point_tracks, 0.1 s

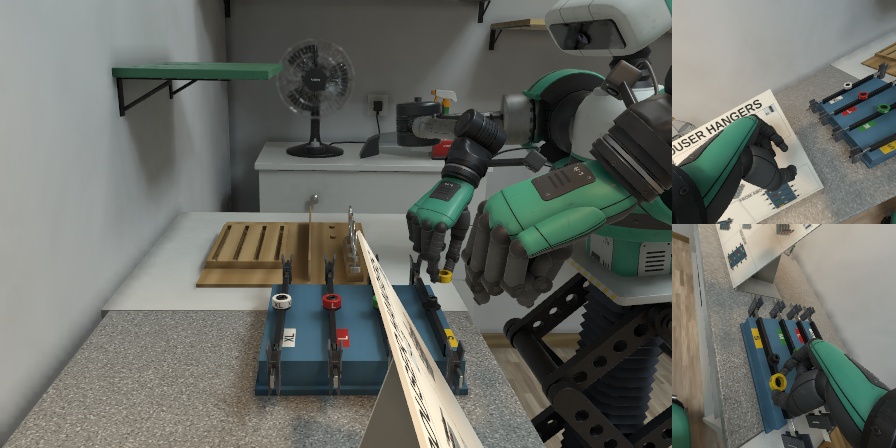R 159 70 846, -2 95 31, -68 22 -70, 12, tips 15 27 124, 16 64 125, 7 44 64, -10 43 57, -22 42 52. L 150 60 497, -6 85 53, 100 5 4, 12, tips 15 -28 124, 15 -66 125, 7 -43 74, -10 -41 66, -21 -40 59. Base. Camera 421, 2 -95 -30
0: (446.8, 192.7, 0.809)
1: (446.3, 266.8, 0.858)
2: (434.5, 272.7, 0.835)
3: (0.015, 0.027, 0.124)
4: (0.016, 0.064, 0.125)
5: (0.007, 0.044, 0.064)
6: (-0.010, 0.043, 0.057)
7: (-0.022, 0.042, 0.052)
10: (538.4, 169.2, 0.434)
11: (522.1, 291.7, 0.498)
12: (486.1, 290.0, 0.497)
13: (0.015, -0.028, 0.124)
14: (0.015, -0.066, 0.125)
15: (0.007, -0.043, 0.074)
16: (-0.010, -0.041, 0.066)
17: (-0.021, -0.040, 0.059)
base: (0.000, 0.000, 0.000)

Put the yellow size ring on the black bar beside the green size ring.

0: (439.4, 197.7, 0.773)
1: (436.9, 276.3, 0.816)
2: (429.1, 280.2, 0.802)
3: (0.016, 0.037, 0.122)
4: (0.017, 0.055, 0.122)
6: (-0.010, 0.043, 0.056)
7: (-0.021, 0.042, 0.052)
10: (538.5, 168.7, 0.434)
11: (522.2, 291.2, 0.498)
12: (485.9, 289.5, 0.497)
15: (0.006, -0.044, 0.074)
17: (-0.022, -0.040, 0.058)
